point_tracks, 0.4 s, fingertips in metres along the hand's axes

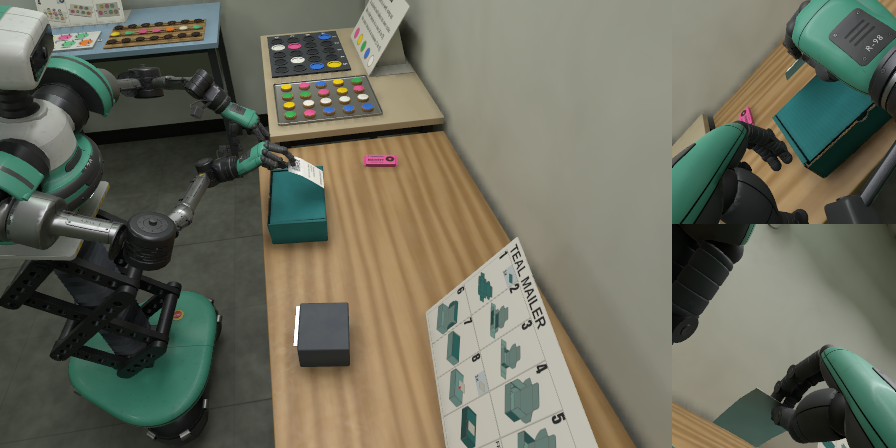R -124 -164 1196, 91 27 32, 42 -66 -62, 0, tips 15 43 124, 24 54 125, 6 54 124, -10 42 56, -22 42 51. L -251 -227 1306, 8 71 70, -99 -2 13, 49, tips 15 -14 125, 24 -78 125, 6 -79 125, -10 -40 66, -21 -39 60. Base. Camera 1706, -3 -71 -70
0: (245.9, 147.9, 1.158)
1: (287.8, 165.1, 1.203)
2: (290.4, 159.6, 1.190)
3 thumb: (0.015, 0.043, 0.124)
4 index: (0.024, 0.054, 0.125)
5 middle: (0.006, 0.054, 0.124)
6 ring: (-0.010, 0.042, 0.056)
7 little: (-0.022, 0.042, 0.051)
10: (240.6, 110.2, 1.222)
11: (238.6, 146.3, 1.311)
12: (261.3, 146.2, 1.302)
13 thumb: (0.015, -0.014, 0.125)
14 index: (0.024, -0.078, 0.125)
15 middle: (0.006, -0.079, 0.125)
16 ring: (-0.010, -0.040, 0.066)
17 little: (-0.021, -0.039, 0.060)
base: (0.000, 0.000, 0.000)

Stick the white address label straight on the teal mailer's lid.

0: (245.1, 158.6, 1.182)
1: (285.6, 176.0, 1.229)
2: (288.3, 170.8, 1.216)
3 thumb: (0.016, 0.054, 0.120)
4 index: (0.022, 0.048, 0.123)
5 middle: (0.006, 0.049, 0.121)
6 ring: (-0.010, 0.042, 0.057)
7 little: (-0.021, 0.041, 0.052)
10: (256.5, 106.1, 1.230)
11: (257.0, 141.3, 1.321)
12: (271.6, 143.2, 1.309)
13 thumb: (0.015, -0.026, 0.125)
14 index: (0.024, -0.067, 0.125)
15 middle: (0.006, -0.067, 0.125)
